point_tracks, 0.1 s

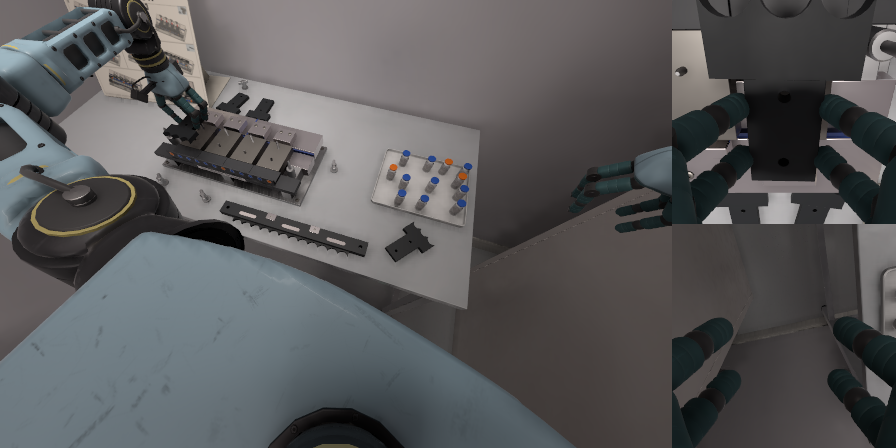R 471 -27 397, 0 44 90, -86 -46 23, 57, tips 19 -37 131, 19 36 131, -19 36 131, -19 -36 131. L -398 -292 617, 1 44 90, -94 -30 16, 37, tips 19 27 130, 19 -27 130, -19 -27 131, -19 27 131. Base. Camera 550, 0 -44 -90
0: (700.2, 161.2, 0.289)
1: (626.1, 217.6, 0.388)
2: (576.9, 198.0, 0.406)
3: (0.019, -0.037, 0.131)
4: (0.019, 0.036, 0.131)
5: (-0.019, 0.036, 0.131)
6: (-0.019, -0.036, 0.131)
10: (159.6, 71.2, 0.510)
11: (181.8, 114.7, 0.622)
12: (199.3, 119.3, 0.613)
13: (0.019, 0.027, 0.130)
14: (0.019, -0.027, 0.130)
15: (-0.019, -0.027, 0.131)
16: (-0.019, 0.027, 0.131)
base: (0.000, 0.000, 0.000)

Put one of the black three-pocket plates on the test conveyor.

0: (700.7, 161.4, 0.289)
1: (626.3, 217.8, 0.388)
2: (577.2, 198.2, 0.406)
4: (0.019, 0.037, 0.131)
5: (-0.019, 0.037, 0.131)
6: (-0.019, -0.037, 0.131)
10: (162.0, 75.0, 0.518)
11: (185.4, 117.7, 0.629)
12: (198.3, 121.0, 0.623)
13: (0.019, 0.003, 0.122)
14: (0.019, 0.012, 0.111)
15: (-0.019, 0.012, 0.112)
16: (-0.019, -0.012, 0.112)
